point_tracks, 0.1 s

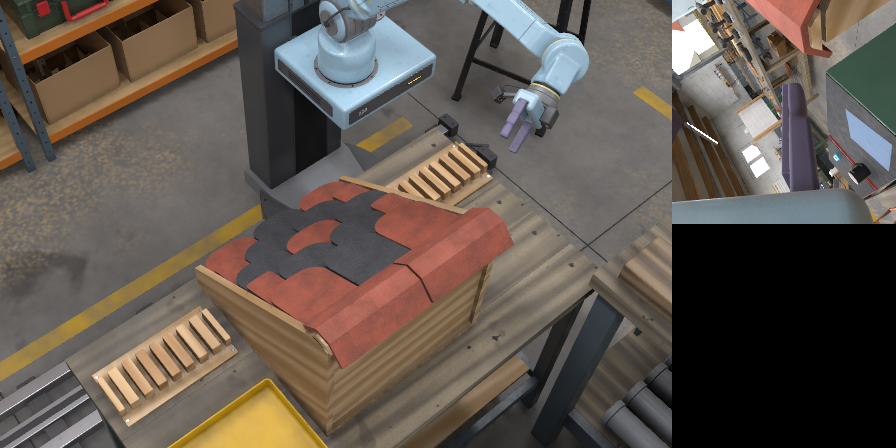R 342 -150 1692, -50 87 -4, 37 26 89, 72. Base. Camera 1723, 2 -59 -81
0: (544.4, 90.5, 1.697)
1: (509.0, 136.1, 1.651)
2: (518.2, 152.3, 1.734)
base: (0.000, 0.000, 0.000)

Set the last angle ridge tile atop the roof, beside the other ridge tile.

done
